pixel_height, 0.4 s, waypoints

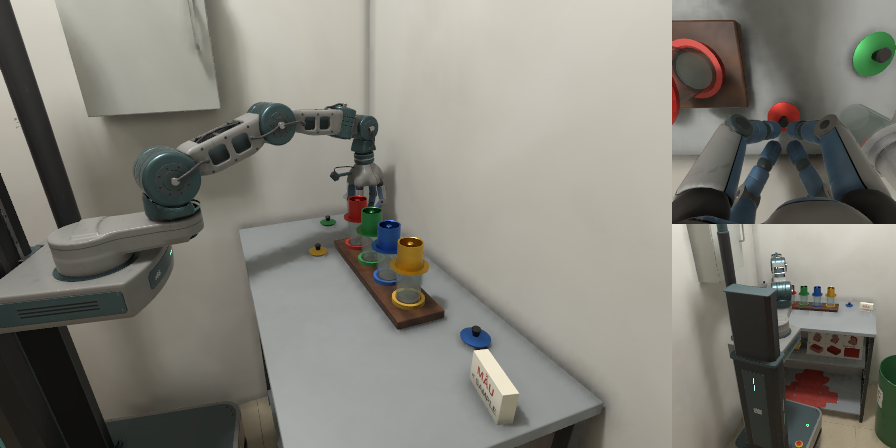R 86 411 1068, 6 100 2, 45 -5 89, 17, tips 0 -18 157, 18 0 158, 0 18 158, -18 0 158. Camera 486, -1 39 92, 100 3 0

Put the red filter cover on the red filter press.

R367212070500500500508t500494500i506500500m500506500r494500500
